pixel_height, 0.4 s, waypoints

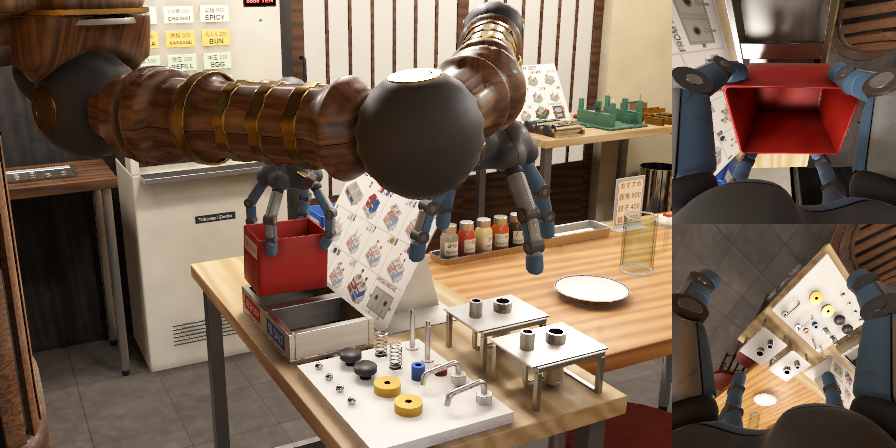R 204 336 1031, 0 100 0, -42 0 91, 195, tips 0 -110 179, 109 0 179, 0 109 179, -109 0 179. L -105 476 1512, -4 100 3, -35 1 -94, 144, tips 0 86 180, 79 8 179, -8 -78 180, -79 -8 180. Base. Camera 639, -1 29 96, 100 2 0

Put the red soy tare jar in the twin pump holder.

R484238303500500500500t500500500 L293237153499500499485t498473499i459469492m532539491r538532493 B500500500
